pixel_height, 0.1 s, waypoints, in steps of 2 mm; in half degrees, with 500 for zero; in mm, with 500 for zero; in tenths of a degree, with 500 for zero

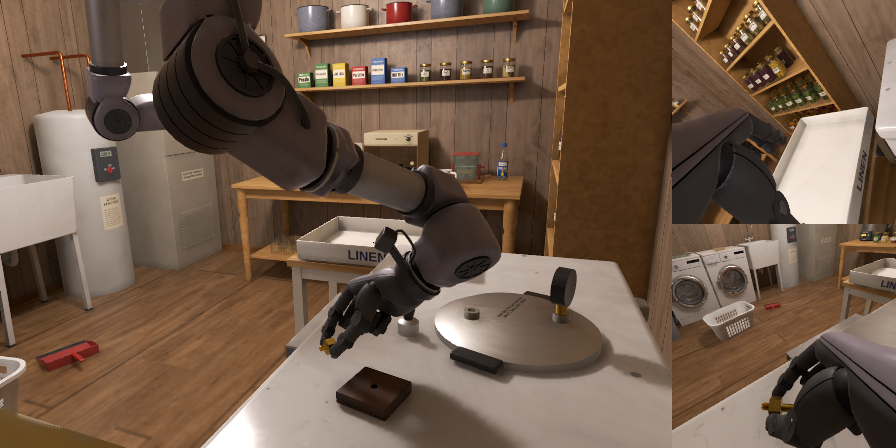R -12 312 587, -59 77 -25, -29 9 95, 7, tips 16 31 124, 22 60 125, 5 45 63, -12 42 57, -28 40 51. L -110 105 1294, 17 98 14, -90 21 -39, 96, tips 15 12 123, 26 -105 124, 5 -106 125, -16 -106 122, -40 -102 103. Base. Camera 1210, -1 24 97, 100 3 0

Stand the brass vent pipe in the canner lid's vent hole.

R340339450503499494493t503514496i499488496m500500500r500500500l500500500 L296147553500500500500 B500500500
